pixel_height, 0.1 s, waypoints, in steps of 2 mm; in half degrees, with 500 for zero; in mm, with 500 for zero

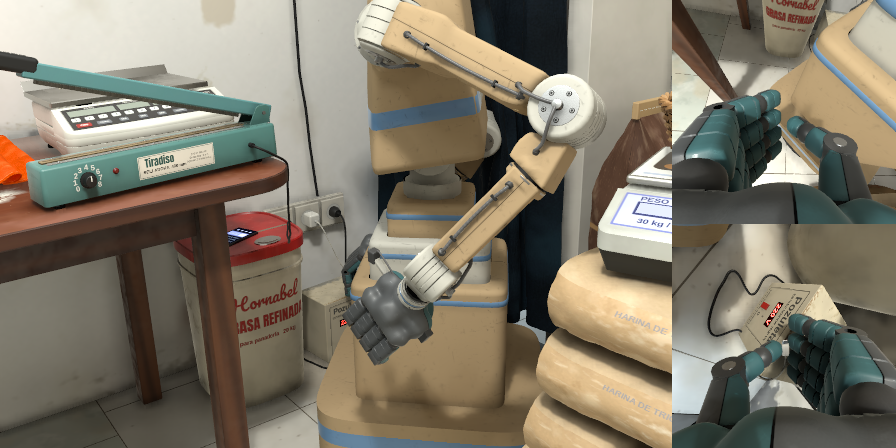R 22 899 2019, -50 86 10, -84 -51 17, 7, tips 0 -16 179, 43 16 183, 14 16 183, -14 16 183, -43 16 183. L 48 677 1296, -32 72 62, 80 -14 58, 7, tips 0 18 180, 43 -15 183, 14 -15 183, -14 -15 183, -43 -15 183. Camera 1120, -2 33 94, 100 5 0

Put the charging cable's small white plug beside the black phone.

R357282115500500500493t500504499i500499500m500499500r500499500l500499500 L377332221501501501501t500500500i500500500m500500500r500500500l500500500
